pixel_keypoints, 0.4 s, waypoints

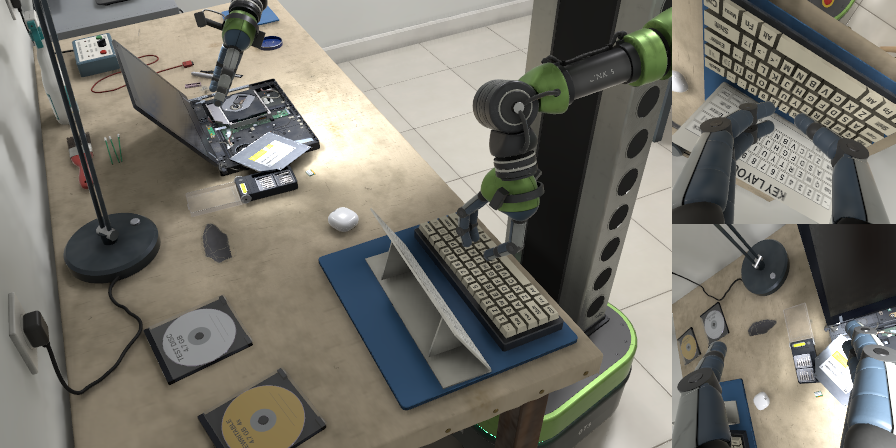R -219 -248 1253, -35 90 26, -16 -33 93, 126, tips 0 -75 146, 12 74 147, -12 74 147. L 232 32 1065, -24 69 68, 67 63 -40, 21, tips 0 20 146, 12 -18 147, -12 -18 146. Base. Camera 824, -7 -76 -64

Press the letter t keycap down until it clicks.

R403210500383311500384294500 L703406528670513495640471504t500515500i500483500m500482501 B500500500
